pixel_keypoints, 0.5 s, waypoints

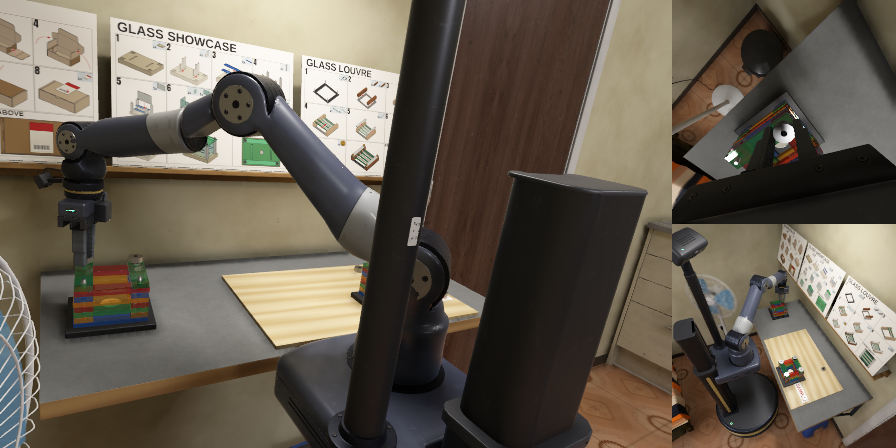R -489 63 883, -14 96 26, -12 -27 95, 28. Base. Camera 463, 14 -96 -26

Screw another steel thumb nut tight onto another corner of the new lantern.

R249457500242555492256538508 B500500500
